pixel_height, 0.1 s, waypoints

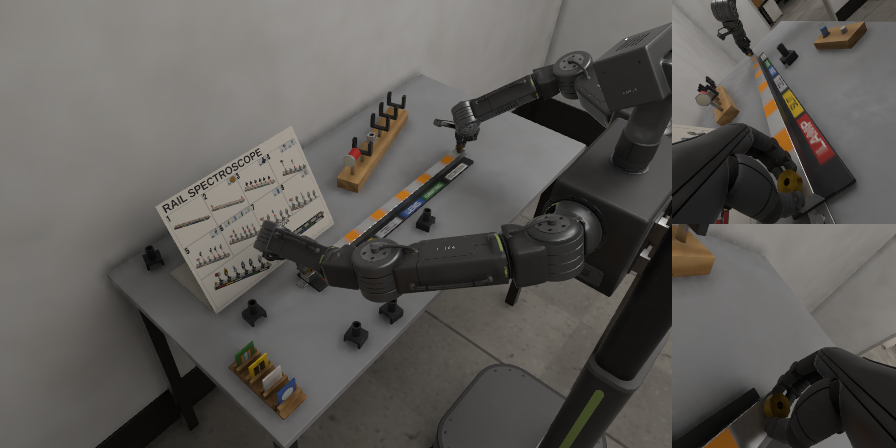R 381 1066 1405, 0 100 0, 38 0 92, 18, tips 12 24 104, 20 56 105, 5 53 105, -9 35 47, -18 35 43. L -76 1065 914, 0 100 0, -61 0 -80, 18, tips 14 -25 104, 21 -55 106, 5 -55 105, -9 -36 47, -18 -35 43. Base. Camera 1113, 0 71 71, 100 1 0

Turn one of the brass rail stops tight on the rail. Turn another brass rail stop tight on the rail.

R459146047500498500485t505514496i499492498m500493497r501498501l500500500 L307266048500499500486t497492497i498508498m500505498r500500500l501501501 B500500500
